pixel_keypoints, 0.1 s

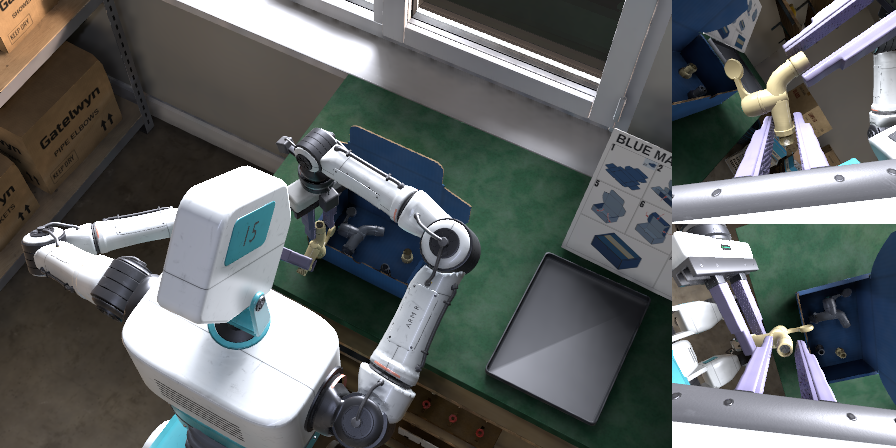R -33 5 1858, 1 52 86, 80 -51 30, 33. L -58 79 1890, 91 36 -22, -19 -12 -97, 28. Base. Camera 2549, -3 -52 -85

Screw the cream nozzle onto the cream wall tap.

R481453500476518498489487502 L418525500470557507472558493 B500500500
